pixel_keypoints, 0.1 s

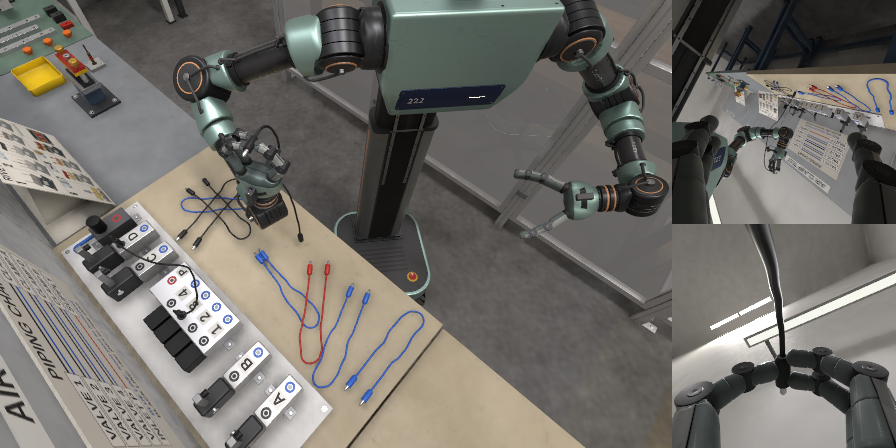R -139 -137 596, 5 -45 -89, -93 -35 12, 7, tips 0 -13 129, 12 11 131, -12 11 130. L 448 -48 872, -94 6 34, 0 99 -16, 126, tips 0 75 145, 12 -74 147, -12 -74 147. Base. Camera 1780, 2 -51 -86

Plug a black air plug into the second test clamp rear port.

R424434500420377501409371499t500518487i500485490m500484490 L743463500 B500500500
